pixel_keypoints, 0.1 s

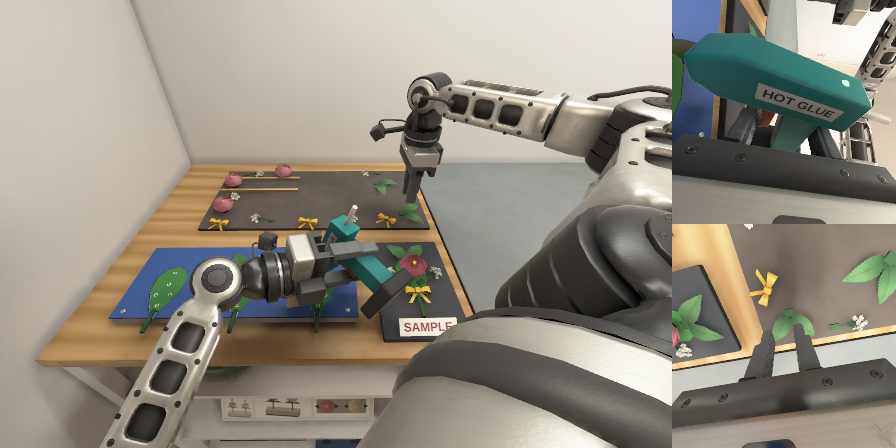R 164 -69 621, -1 77 64, -2 -64 77, 25. L 42 59 434, 92 -9 38, 20 -72 -67, 53. Base. Head -46 40. Camera 1282, 0 -77 -64

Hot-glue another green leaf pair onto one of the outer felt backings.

R589373511580457511577441510 L450573501531533505520574498
